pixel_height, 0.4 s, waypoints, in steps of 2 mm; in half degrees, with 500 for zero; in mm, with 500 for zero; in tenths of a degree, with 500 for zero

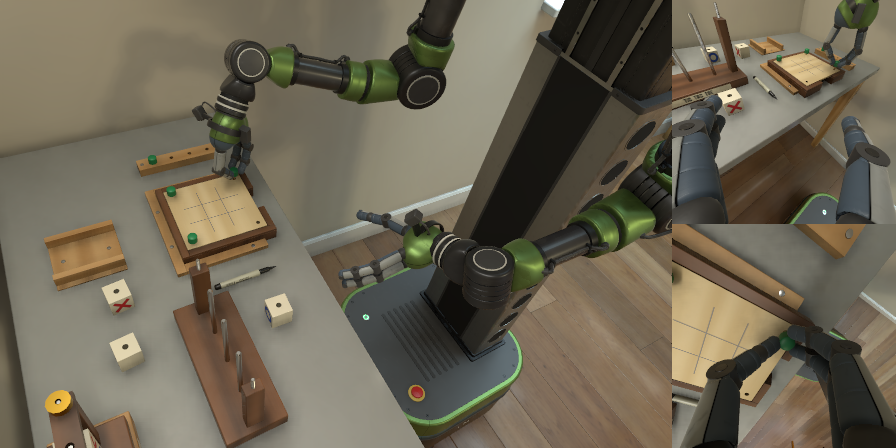R -128 762 788, 2 100 5, 45 -6 89, 7, tips 0 -12 144, 12 12 146, -12 12 146. L 120 710 569, -91 38 19, 21 0 98, 126, tips 0 75 145, 12 -74 147, -12 -74 147. Base. Camera 1619, 9 75 65, 99 -11 0

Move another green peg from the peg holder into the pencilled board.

R232173423500500500493t500514494i500487494m500488495 L356245454 B500500500
